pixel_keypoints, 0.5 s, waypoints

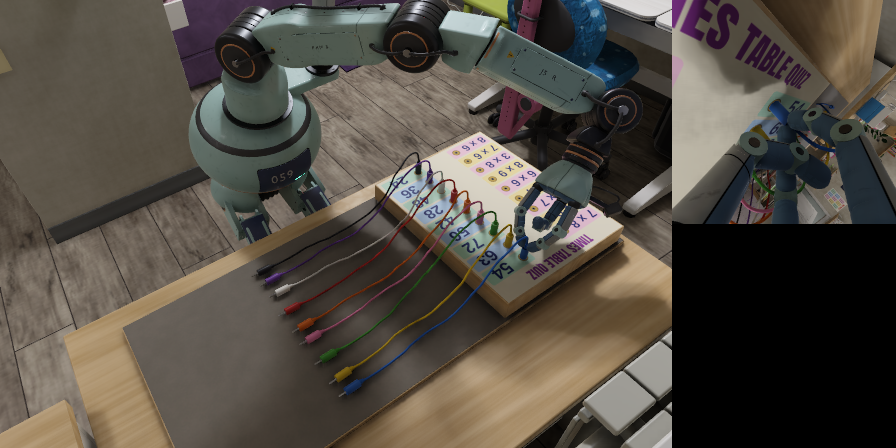R 338 32 913, -47 86 17, -54 -13 -83, 18, tips 0 29 102, 8 8 146, -8 8 146. Base. Camera 780, -7 -69 -72

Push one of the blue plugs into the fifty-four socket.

R729433492693524485690523501t500500500i490495495m511495493 B500500500
